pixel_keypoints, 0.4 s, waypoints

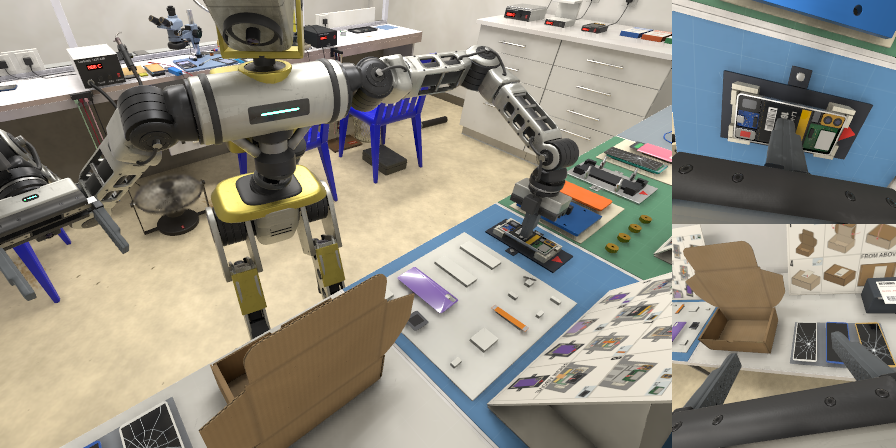R -354 56 508, 66 75 -11, -62 44 -65, 110. L 467 19 910, 0 79 61, 59 49 -64, 0. Base. Camera 609, 0 -79 -62

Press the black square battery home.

R195462498290526499189599498 L704450502693515500682507505 B500500500
